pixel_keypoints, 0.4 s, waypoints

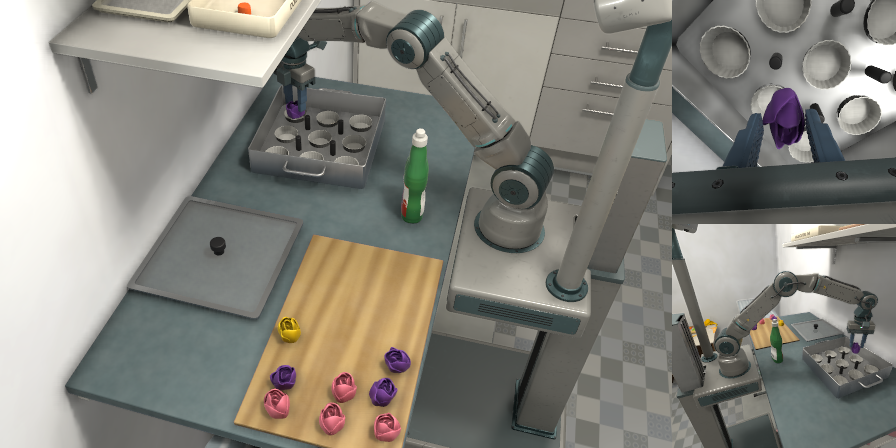R -107 -320 1764, 0 71 71, 70 51 -51, 40. Base. Camera 2118, 0 -71 -70

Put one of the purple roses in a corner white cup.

R455232537450284534463296537
